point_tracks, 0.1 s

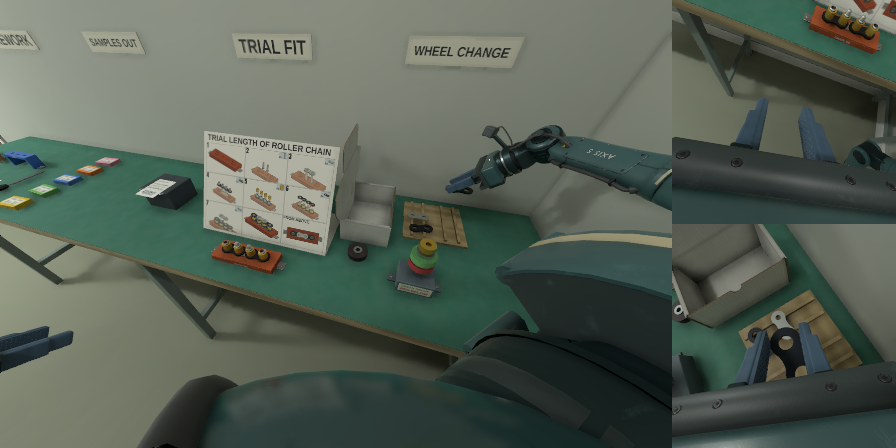R 336 -111 642, -56 28 78, 57 -56 60, 33. L -443 175 344, 12 5 99, 99 10 -12, 36. Base. Head -29 42. Camera 507, 0 -74 -67
0: (499.6, 163.9, 0.548)
1: (449.8, 188.5, 0.626)
2: (454.4, 180.0, 0.658)
10: (-119.0, 390.7, 0.225)
11: (62.3, 340.0, 0.341)
12: (32.2, 334.2, 0.348)
base: (0.000, 0.000, 0.000)
head: (-0.498, 0.735)

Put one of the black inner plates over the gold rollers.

0: (503.8, 140.8, 0.509)
1: (452.6, 169.1, 0.597)
2: (454.5, 166.0, 0.609)
10: (-119.0, 390.6, 0.225)
11: (62.3, 339.9, 0.341)
12: (32.3, 334.1, 0.348)
head: (-0.497, 0.735)
